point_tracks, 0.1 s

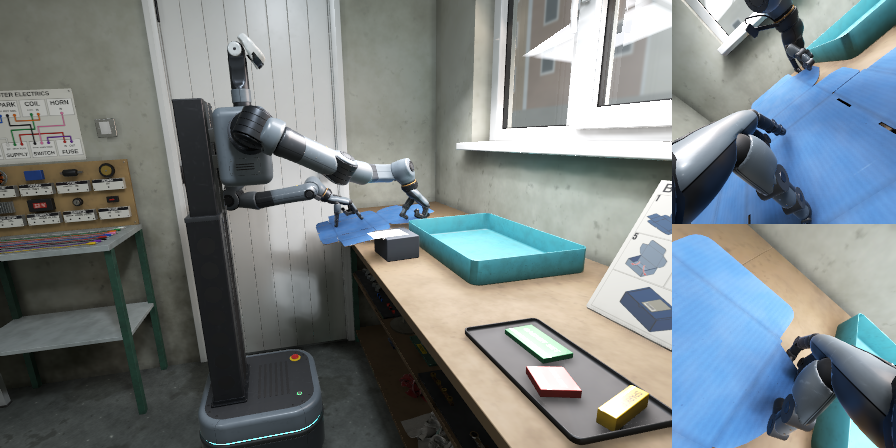R 313 -11 1477, -24 95 19, 96 20 17, 29, tips 17 15 108, 27 77 109, 6 44 75, -13 40 67. L 56 -16 1611, 30 92 25, -95 32 -3, 69, tips 17 12 122, 29 -104 124, 6 -44 75, -13 -40 67. Base. Camera 1192, -6 -97 -23
0: (420.3, 191.6, 1.455)
1: (406.5, 219.1, 1.473)
2: (417.6, 221.5, 1.482)
3: (0.017, 0.015, 0.108)
4: (0.027, 0.077, 0.109)
5: (0.006, 0.044, 0.075)
6: (-0.013, 0.040, 0.067)
10: (339.6, 193.8, 1.581)
11: (338.2, 222.5, 1.609)
12: (357.2, 216.1, 1.612)
13: (0.017, 0.012, 0.122)
14: (0.029, -0.104, 0.124)
15: (0.006, -0.044, 0.075)
16: (-0.013, -0.040, 0.067)
base: (0.000, 0.000, 0.000)

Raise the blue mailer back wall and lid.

0: (420.2, 191.8, 1.455)
1: (406.1, 219.1, 1.473)
2: (417.2, 221.7, 1.481)
4: (0.027, 0.078, 0.109)
5: (0.006, 0.043, 0.074)
10: (341.3, 190.6, 1.574)
11: (338.1, 218.8, 1.611)
12: (357.5, 214.1, 1.604)
13: (0.017, 0.012, 0.123)
14: (0.029, -0.106, 0.124)
15: (0.006, -0.044, 0.076)
16: (-0.013, -0.040, 0.066)
